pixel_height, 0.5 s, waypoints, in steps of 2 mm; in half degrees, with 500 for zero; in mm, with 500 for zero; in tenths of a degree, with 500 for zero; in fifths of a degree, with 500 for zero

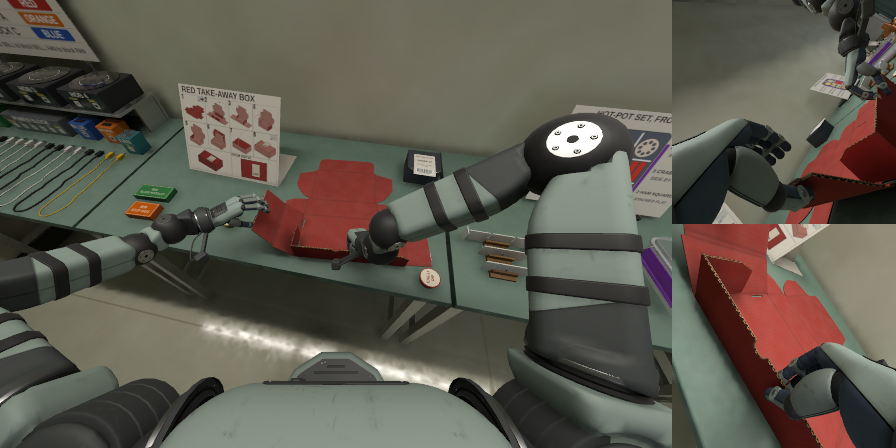R 46 555 302, -6 100 -5, -17 4 98, 0, tips 16 33 103, 17 43 104, 3 40 103, -9 37 100. L -206 482 375, 62 71 34, -63 71 -33, 45, tips 12 -10 104, 18 -67 105, 4 -68 105, -10 -68 102. Base. Head 0 54. Camera 1432, 0 81 59, 100 0 0

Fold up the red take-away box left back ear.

R352254435499500499500t503535478i498481488m501493496r499499500 L237223462496491505497t501497500i500500500r500500500 B500500500
